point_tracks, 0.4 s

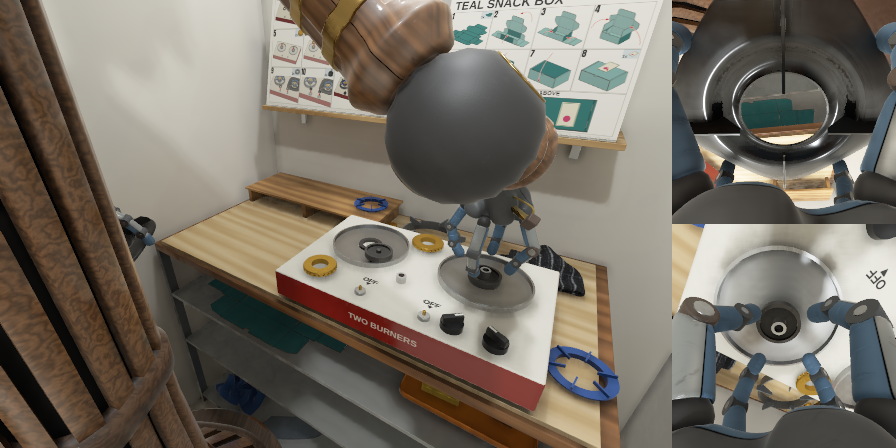R 315 72 719, 2 88 47, -76 -30 58, 83, tips 0 -51 179, 51 0 179, 0 51 179, -51 0 179. L -557 63 786, 13 81 57, -99 14 2, 195, tips 0 126 167, 127 0 167, 0 -127 167, -127 0 167. Base. Camera 1362, -1 -88 -47
0: (494.6, 205.9, 0.663)
1: (508.6, 265.9, 0.689)
2: (459.6, 248.7, 0.749)
3: (0.000, -0.051, 0.179)
4: (0.051, 0.000, 0.179)
5: (0.000, 0.051, 0.179)
6: (-0.051, 0.000, 0.179)
10: (65.5, 206.7, 0.717)
11: (50.6, 256.4, 0.788)
12: (141.0, 243.3, 0.784)
13: (0.000, 0.126, 0.167)
14: (0.127, 0.000, 0.167)
15: (0.000, -0.127, 0.167)
16: (-0.127, 0.000, 0.167)
base: (0.000, 0.000, 0.000)

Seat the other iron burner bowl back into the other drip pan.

0: (458.7, 195.8, 0.684)
1: (473.6, 254.3, 0.711)
2: (428.0, 238.8, 0.769)
10: (65.1, 206.4, 0.716)
11: (50.3, 256.1, 0.787)
12: (140.8, 243.0, 0.783)
13: (-0.006, 0.084, 0.178)
14: (0.060, -0.001, 0.180)
15: (0.001, -0.062, 0.180)
16: (-0.064, -0.001, 0.179)
